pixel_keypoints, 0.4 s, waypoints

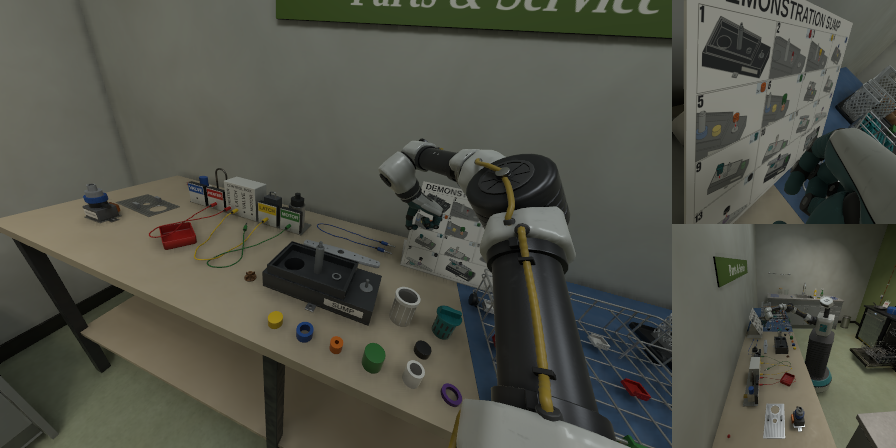R 262 20 694, 3 86 50, 100 -6 4, 12, tips 17 28 106, 17 66 108, 6 44 74, -10 41 66, -21 39 59. Base. Head -43 20. Camera 464, 12 -88 -47

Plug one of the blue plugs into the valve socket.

R576463566563514557568512569t500500500i500500500m500500500r500500500l500500500
